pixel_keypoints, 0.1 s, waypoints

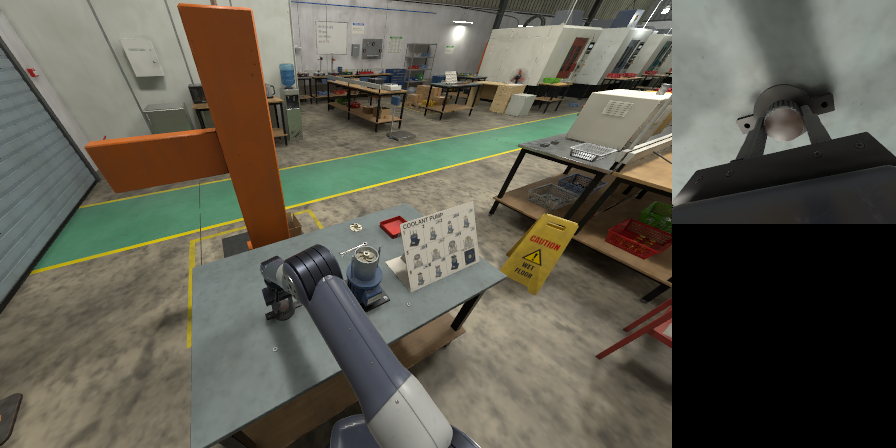R -206 323 874, 0 79 62, -90 27 -35, 50. Base. Camera 1580, 0 -79 -61

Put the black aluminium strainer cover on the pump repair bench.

R442595501457615503436629498
